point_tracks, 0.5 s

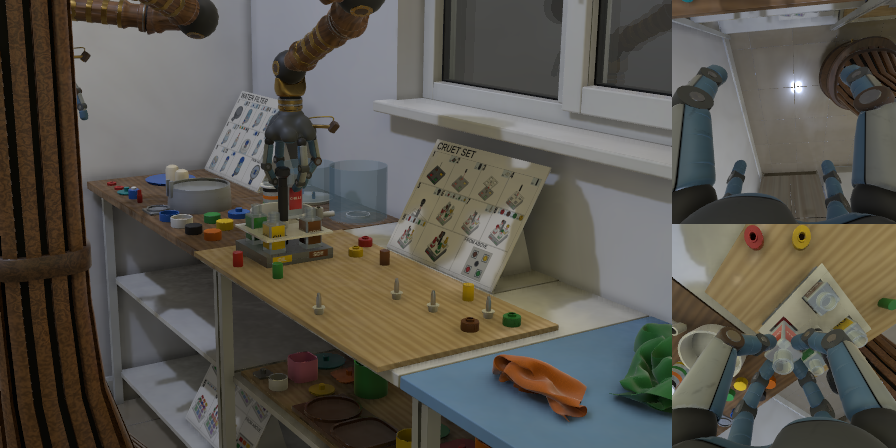R -109 -100 2467, 0 97 25, -87 13 -47, 36, tips 0 -28 178, 27 0 177, 0 27 178, -29 0 177. L -771 -300 2699, 0 97 25, 94 9 -32, 195, tips 0 110 179, 110 0 179, 0 -110 179, -110 0 179. Base. Camera 698, 0 -97 -25
0: (289.8, 133.6, 2.436)
1: (300.6, 180.9, 2.480)
2: (280.2, 183.4, 2.453)
3: (0.000, -0.028, 0.178)
4: (0.027, 0.000, 0.177)
5: (0.000, 0.027, 0.178)
6: (-0.029, 0.000, 0.177)
10: (43.8, 66.0, 2.668)
11: (81.8, 113.1, 2.665)
12: (13.1, 109.1, 2.733)
13: (0.000, 0.110, 0.179)
14: (0.110, 0.000, 0.179)
15: (0.000, -0.110, 0.179)
16: (-0.110, 0.000, 0.179)
base: (0.000, 0.000, 0.000)

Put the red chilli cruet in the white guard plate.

0: (290.4, 138.5, 2.439)
1: (298.6, 186.0, 2.479)
2: (283.6, 187.8, 2.460)
3: (0.000, -0.013, 0.170)
4: (0.008, 0.000, 0.167)
5: (0.000, 0.007, 0.168)
6: (-0.009, 0.001, 0.167)
